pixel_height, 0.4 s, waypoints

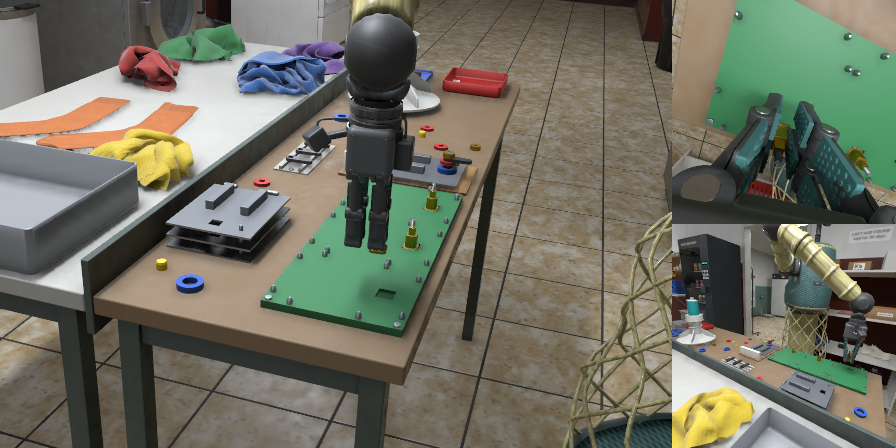R 63 426 896, 0 100 1, 19 -1 98, 15. Camera 515, 2 42 91, 100 -5 0

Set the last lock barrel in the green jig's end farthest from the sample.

R376261056499514500485
